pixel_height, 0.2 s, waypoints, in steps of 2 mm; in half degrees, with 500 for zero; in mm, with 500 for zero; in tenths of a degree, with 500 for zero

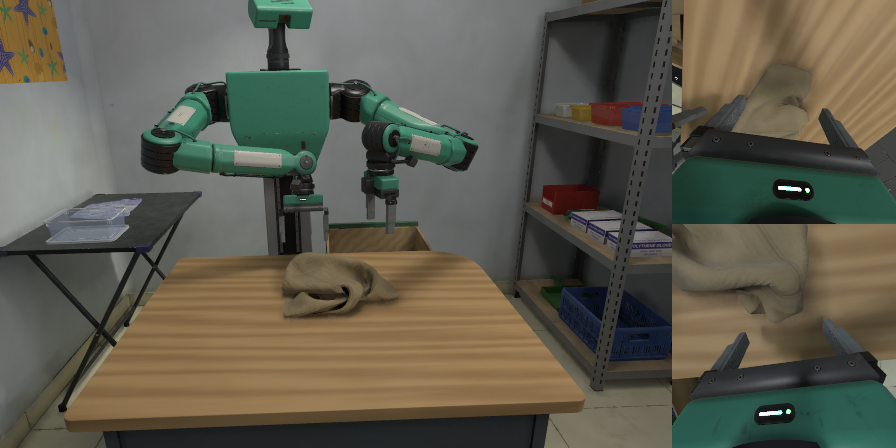R -98 453 1225, 2 95 -30, -100 0 -7, 110. L 103 361 1085, 0 100 0, 31 0 -95, 110. Base. Camera 1347, -1 32 95, 100 2 0

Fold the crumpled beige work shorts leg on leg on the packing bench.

R301240444496500500478 L379220493 B500500500
